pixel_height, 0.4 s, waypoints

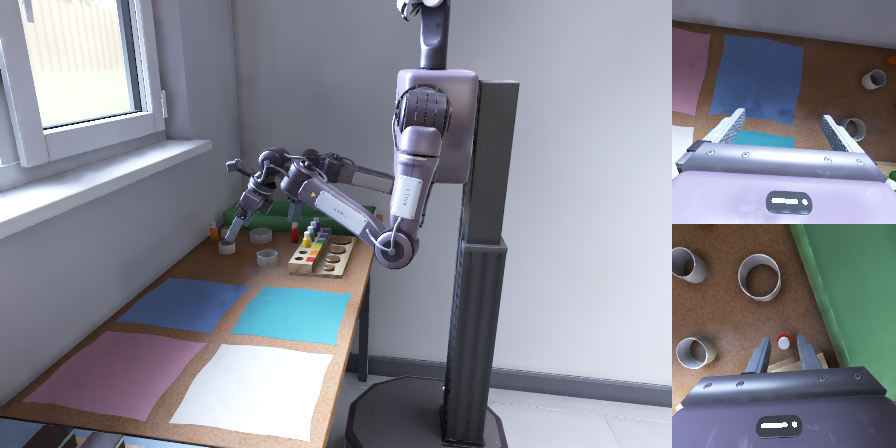R -139 513 1561, -27 95 14, 45 0 89, 38. L -251 421 1179, -49 87 8, 15 -1 99, 110. Base. Camera 606, 0 33 95, 100 -1 0

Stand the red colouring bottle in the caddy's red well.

R294229045 L238228186
